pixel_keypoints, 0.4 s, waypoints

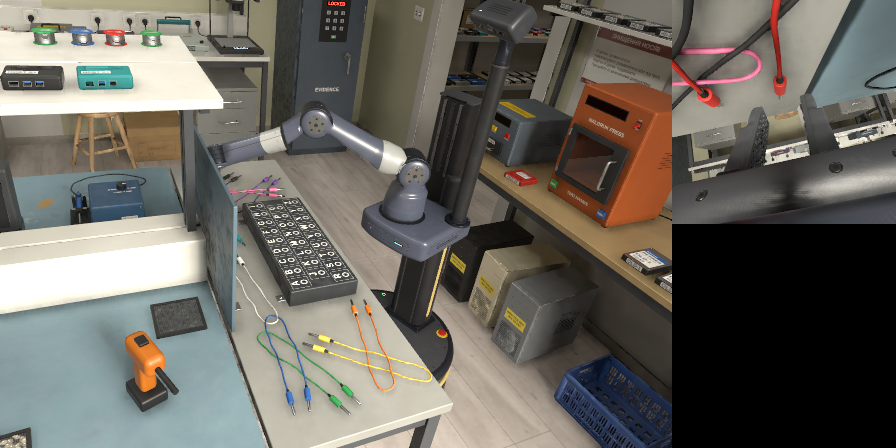R -503 -164 1838, -55 22 81, -77 24 -59, 32. Base. Camera 924, 12 -85 -52

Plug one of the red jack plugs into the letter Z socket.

R365423521360435520348439520
